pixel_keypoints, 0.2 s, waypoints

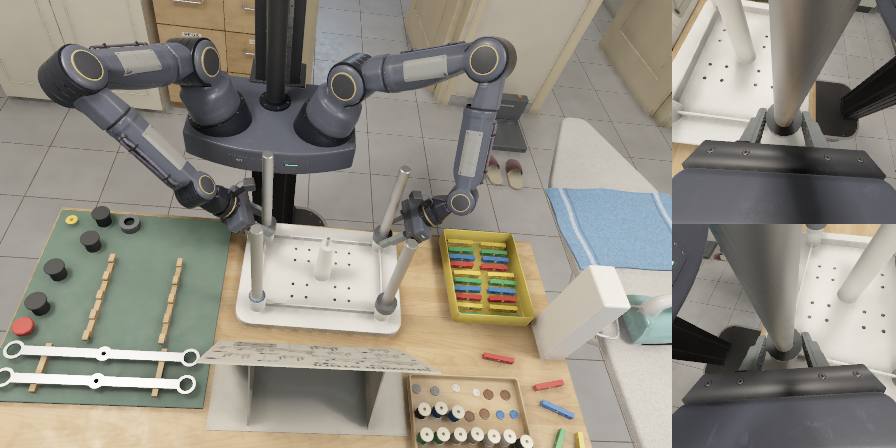R -177 -2 1217, 59 32 74, 28 78 -56, 49. L 124 26 1244, -79 39 47, -3 -80 60, 49. Base. Camera 1061, 13 -60 -79

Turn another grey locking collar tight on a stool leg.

R400446531435485500424510501 L582512470552504496540525502 B501499500
